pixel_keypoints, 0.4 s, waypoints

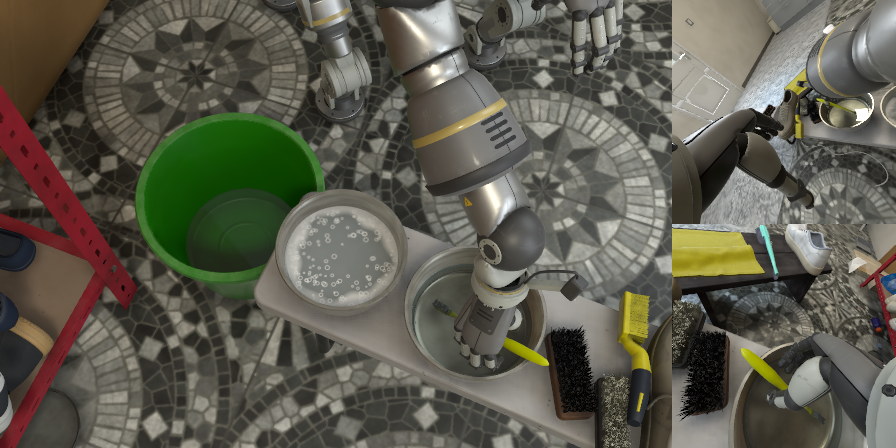R 215 149 1013, 38 27 88, -54 84 -2, 32, tips 13 17 104, 18 62 105, 3 62 105, -10 62 102, -23 64 92. L 250 -211 890, 1 43 90, -39 -83 40, 81, tips 13 10 103, 18 -89 104, 3 -89 105, -11 -90 102, -24 -88 86. Camera 1052, -1 -43 -90

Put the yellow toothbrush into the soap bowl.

R647653505679647504656702504t500499500i500500500m500501500r500500500l500500500 L750119500
